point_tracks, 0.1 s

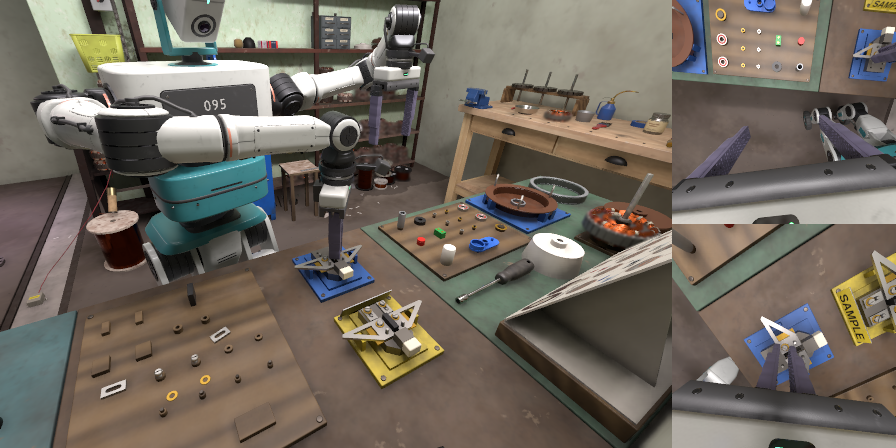R -1 57 681, -2 85 52, -15 51 -84, 16. L 148 -241 839, -2 85 52, -74 34 -59, 128. Base. Camera 444, 2 -85 -52
0: (335.7, 200.3, 0.618)
1: (335.8, 244.2, 0.696)
2: (333.3, 253.7, 0.666)
10: (395.1, 86.2, 0.777)
11: (371.4, 138.9, 0.795)
12: (406.0, 129.8, 0.882)
base: (0.000, 0.000, 0.000)

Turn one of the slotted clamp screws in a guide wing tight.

0: (335.7, 200.3, 0.618)
1: (335.0, 245.4, 0.692)
2: (334.3, 253.0, 0.668)
